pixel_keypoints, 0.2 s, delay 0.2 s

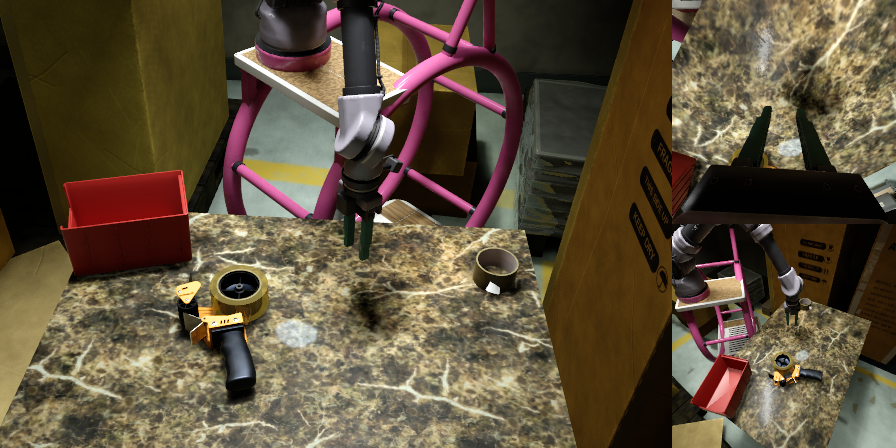R 38 43 1377, -3 77 63, 59 53 -61, 36. Camera 1015, 3 -77 -64

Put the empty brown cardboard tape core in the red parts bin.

R577447518561511516580535517
